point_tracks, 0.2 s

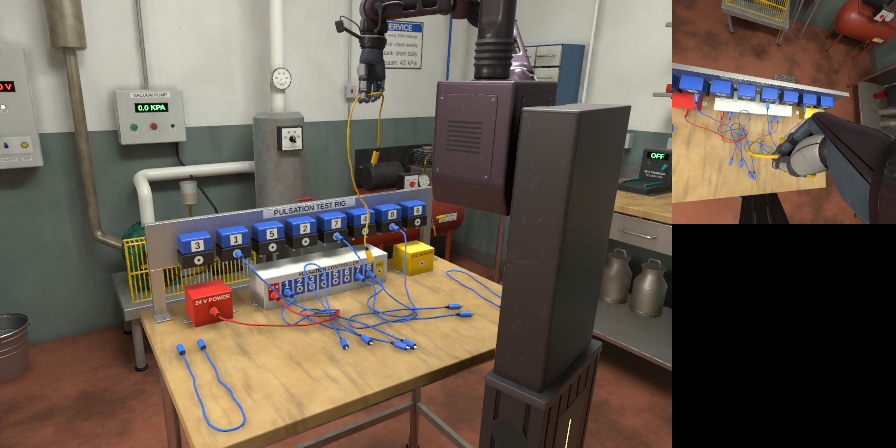R 64 -296 1147, -11 95 -31, 7 31 95, 0, tips 12 35 105, 18 41 105, 4 38 105, -11 38 102, -22 40 92. Base. Camera 1414, 0 -96 -28
0: (366.7, 55.0, 1.184)
1: (362.0, 95.3, 1.137)
2: (362.2, 100.1, 1.156)
3: (0.012, 0.035, 0.105)
4: (0.018, 0.041, 0.105)
5: (0.004, 0.038, 0.105)
6: (-0.011, 0.038, 0.102)
7: (-0.022, 0.040, 0.092)
base: (0.000, 0.000, 0.000)

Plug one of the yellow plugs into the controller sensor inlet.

0: (366.8, 54.9, 1.183)
1: (362.0, 95.3, 1.137)
2: (362.2, 100.0, 1.156)
3: (0.014, 0.045, 0.102)
4: (0.017, 0.036, 0.104)
5: (0.004, 0.035, 0.104)
7: (-0.023, 0.041, 0.092)
